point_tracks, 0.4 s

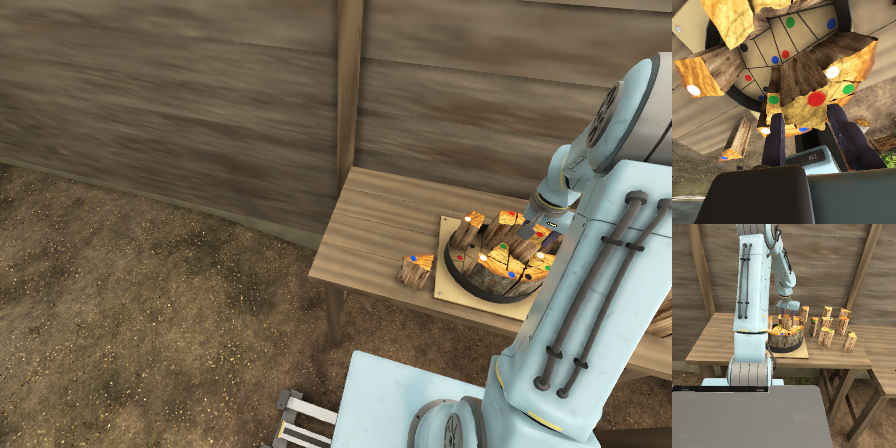R 444 19 668, 0 62 78, 84 43 -35, 43. Base. Camera 733, 0 -62 -79
0: (553.7, 195.6, 0.574)
1: (509.3, 225.4, 0.679)
2: (537.8, 237.2, 0.657)
base: (0.000, 0.000, 0.000)

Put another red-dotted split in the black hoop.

0: (541.7, 211.7, 0.602)
1: (502.9, 238.9, 0.705)
2: (525.8, 248.7, 0.686)
